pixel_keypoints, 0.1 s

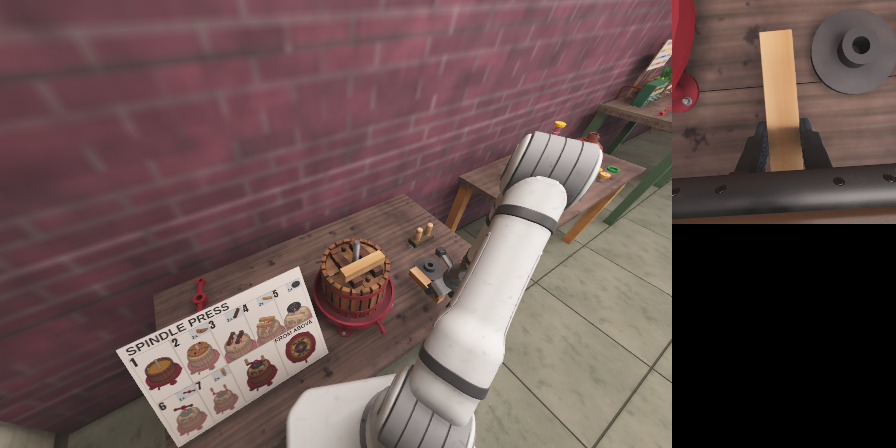R 329 221 879, -17 45 88, 86 -37 35, 30. Base. Camera 833, 0 -73 -69

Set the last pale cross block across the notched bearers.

R616562481596576496602573481 B500500500
